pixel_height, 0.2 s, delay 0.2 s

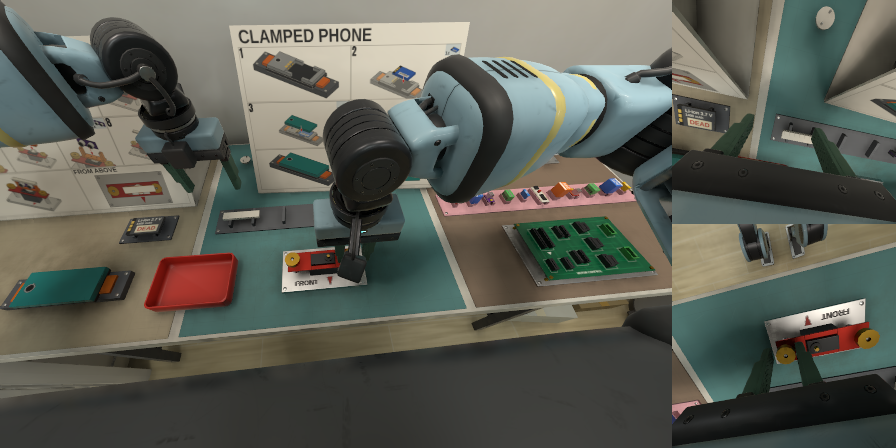R 29 352 177, 1 100 -1, -100 1 -9, 31. L -239 330 317, 0 100 -1, 100 0 9, 80. Base. Camera 406, 0 83 56, 100 0 0

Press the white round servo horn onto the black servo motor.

R352253054499395501500 L211182076
